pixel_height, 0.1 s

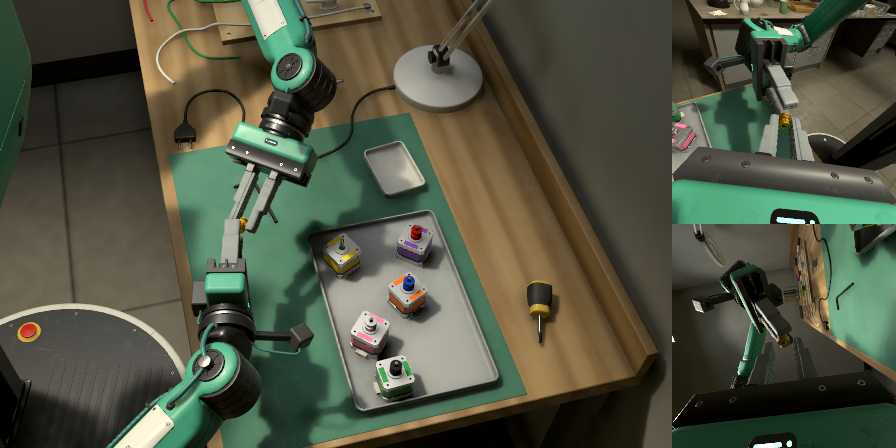R -123 936 684, -2 0 100, 0 100 0, 26. L -110 937 712, -37 43 -83, -91 1 41, 15. Base. Camera 1087, 1 80 60, 100 -1 0

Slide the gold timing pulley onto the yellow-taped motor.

R227246151498500502500 L251215148504508490494 B500500500
